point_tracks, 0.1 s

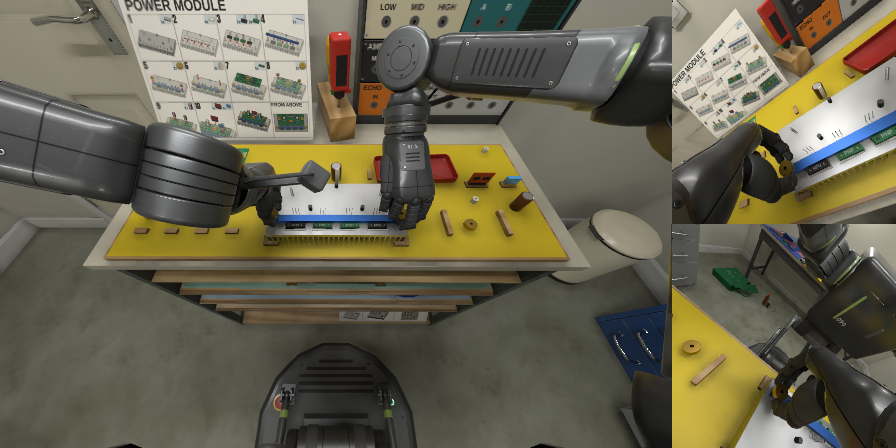R 122 -21 408, 1 54 84, 10 84 -54, 18, tips 15 29 124, 24 61 126, 7 63 126, -10 40 66, -21 39 59. L -117 -21 409, 0 54 84, 10 84 -54, 20, tips 15 -29 125, 24 -62 125, 7 -66 125, -10 -40 66, -21 -39 59. Base. Head 0 45. Camera 411, 0 -54 -84
0: (423.4, 160.9, 0.307)
1: (399.3, 203.5, 0.418)
2: (404.6, 220.4, 0.398)
3: (0.015, 0.029, 0.124)
4: (0.024, 0.061, 0.126)
5: (0.007, 0.063, 0.126)
6: (-0.010, 0.040, 0.066)
7: (-0.021, 0.039, 0.059)
10: (250.5, 160.5, 0.308)
11: (270.5, 220.7, 0.398)
12: (271.7, 202.7, 0.420)
13: (0.015, -0.029, 0.125)
14: (0.024, -0.062, 0.125)
15: (0.007, -0.066, 0.125)
16: (-0.010, -0.040, 0.066)
17: (-0.021, -0.039, 0.059)
base: (0.000, 0.000, 0.000)
head: (0.000, 0.785)

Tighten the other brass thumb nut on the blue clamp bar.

0: (423.7, 160.8, 0.307)
1: (403.0, 207.0, 0.414)
2: (400.5, 216.2, 0.403)
3: (0.016, 0.041, 0.122)
4: (0.023, 0.057, 0.124)
5: (0.006, 0.057, 0.124)
6: (-0.010, 0.040, 0.064)
7: (-0.021, 0.039, 0.057)
10: (249.0, 161.0, 0.308)
11: (264.8, 219.6, 0.399)
12: (274.8, 204.2, 0.418)
13: (0.015, -0.033, 0.124)
14: (0.023, -0.062, 0.125)
15: (0.007, -0.064, 0.125)
